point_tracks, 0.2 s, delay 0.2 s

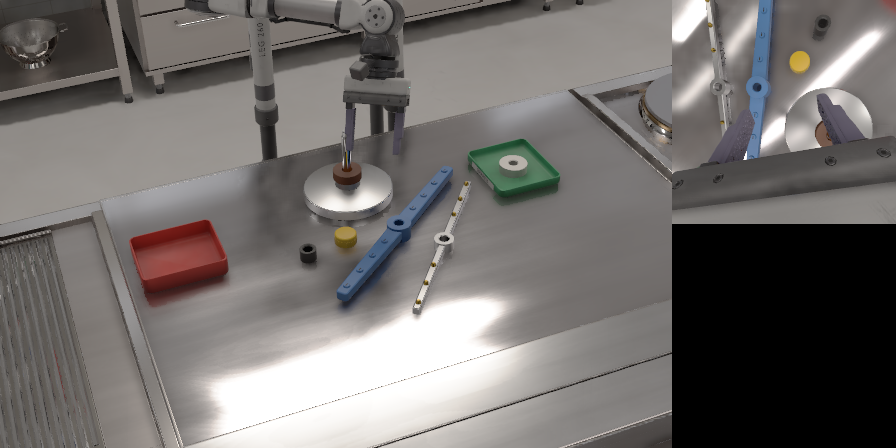R 66 -138 1850, -6 98 18, -98 -10 19, 72. Camera 1152, -4 -80 -60
0: (377.1, 76.2, 1.828)
1: (398.0, 146.8, 1.841)
2: (346.6, 142.4, 1.859)

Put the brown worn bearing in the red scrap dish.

0: (353.3, 52.3, 1.872)
1: (373.3, 121.7, 1.882)
2: (323.4, 117.3, 1.900)
